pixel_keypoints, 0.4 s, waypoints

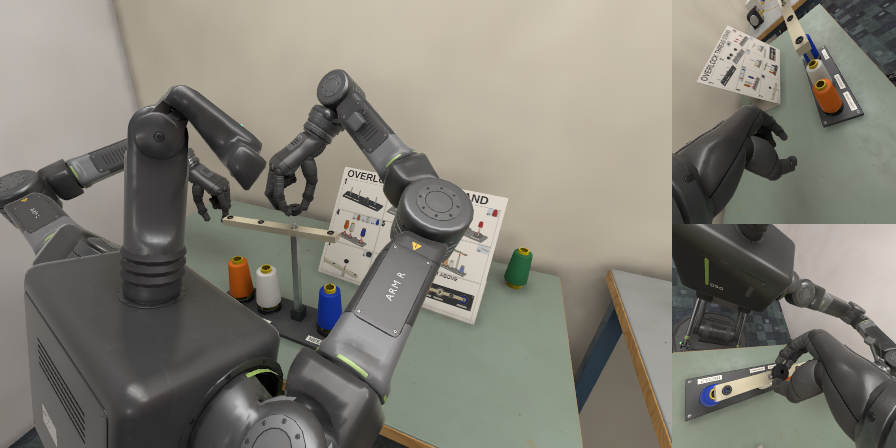R -80 -35 691, -1 88 47, -91 19 -38, 20, tips 15 28 124, 24 63 125, 6 64 125, -10 43 56, -22 42 51. L -313 -17 926, -1 88 47, -98 -9 15, 17, tips 15 -25 124, 15 -70 126, 6 -43 74, -9 -40 66, -21 -39 59. Base. Camera 1333, 1 -88 -47

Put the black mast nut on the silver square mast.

R453382502462471499449475507t501514496i499493498m500494498r500500500l500500500 L372422500375488499385488500t500501500i500500499m500500500r500500499l500500500 B500500500
